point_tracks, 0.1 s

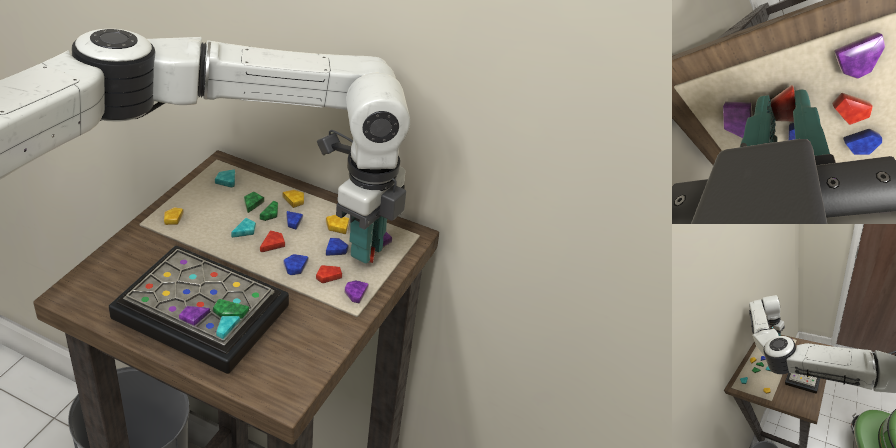R 44 32 1245, -4 78 63, -59 49 -64, 21. Base. Camera 836, 4 -78 -63
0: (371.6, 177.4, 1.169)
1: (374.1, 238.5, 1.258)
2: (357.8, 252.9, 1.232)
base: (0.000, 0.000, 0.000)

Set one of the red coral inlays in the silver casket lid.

0: (357.1, 168.1, 1.151)
1: (360.3, 232.5, 1.236)
2: (344.4, 243.4, 1.216)
